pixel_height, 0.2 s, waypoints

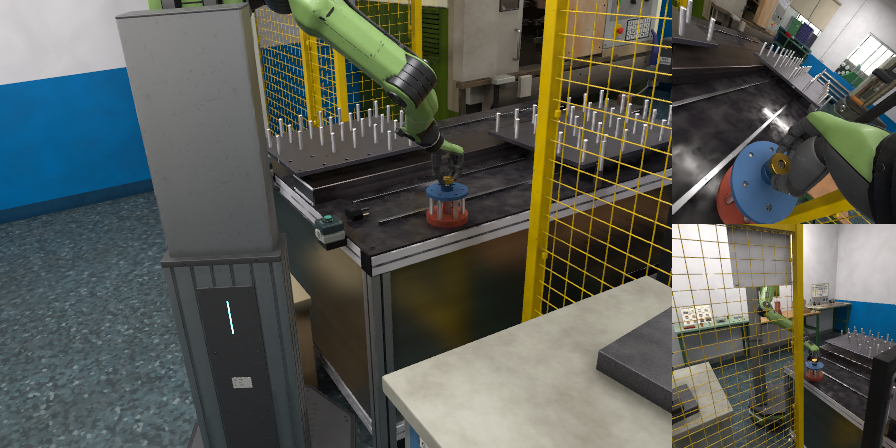R 273 617 1556, 7 100 5, 82 -9 57, 27, tips 15 25 124, 24 68 125, 6 67 124, -10 40 61. Base. Camera 747, -3 43 90, 100 7 0

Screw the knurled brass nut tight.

R446177129499556502485t502522493i498489497m500491497r500501497 B500500500
